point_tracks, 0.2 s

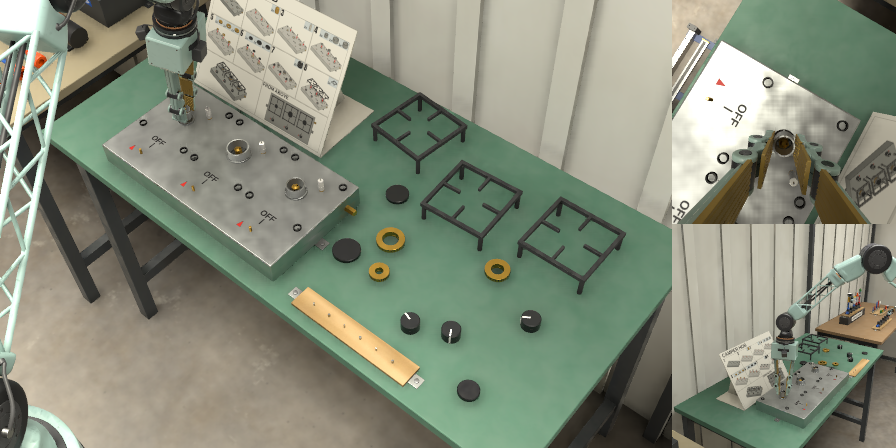R -344 -265 1970, -7 59 81, 34 -75 57, 30. Camera 1435, -6 -63 -78
0: (178.7, 66.7, 1.873)
1: (177.7, 113.1, 1.955)
2: (187.5, 98.3, 1.984)

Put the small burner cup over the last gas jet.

0: (179.1, 67.8, 1.875)
1: (181.1, 109.7, 1.966)
2: (184.9, 103.8, 1.977)
